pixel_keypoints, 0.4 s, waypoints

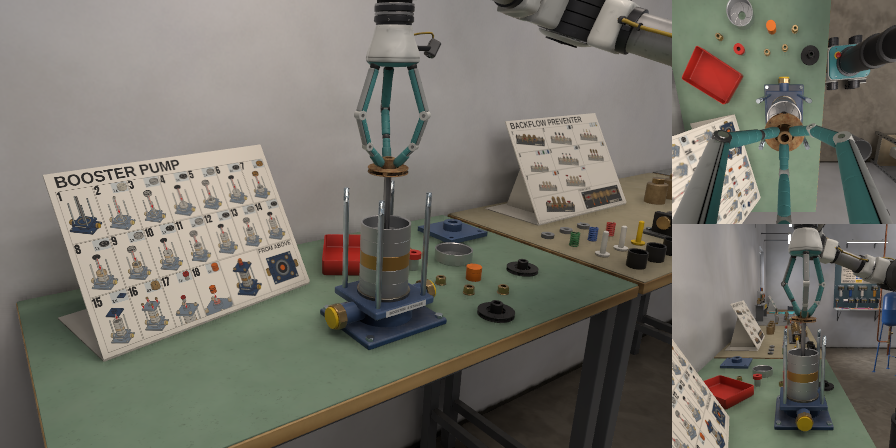R 84 -105 882, -1 95 31, 5 31 -95, 16, tips 0 -14 199, 13 8 199, -13 8 199. Camera 458, 1 -95 -31

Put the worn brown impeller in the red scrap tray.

R549259528545369519546373536t500508497i489493496m511496496
